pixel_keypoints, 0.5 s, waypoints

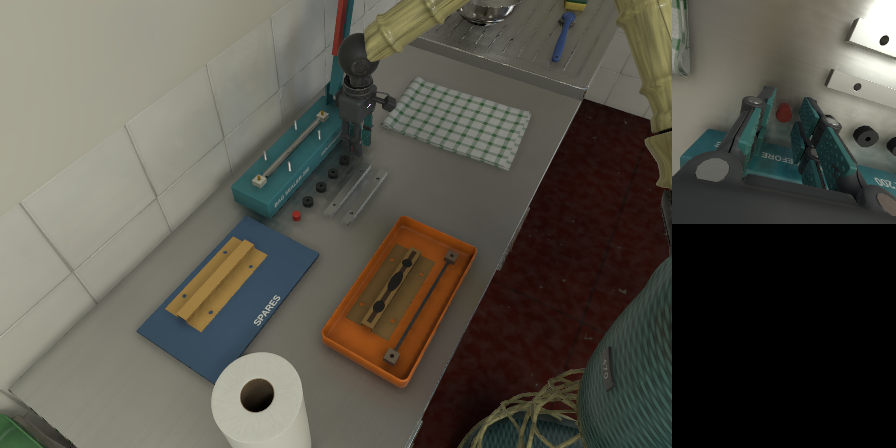R 49 -197 1181, 1 62 78, -52 67 -53, 29. Base. Camera 832, -1 -62 -78

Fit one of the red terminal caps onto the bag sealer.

R521318504521375498517382511 B500500500
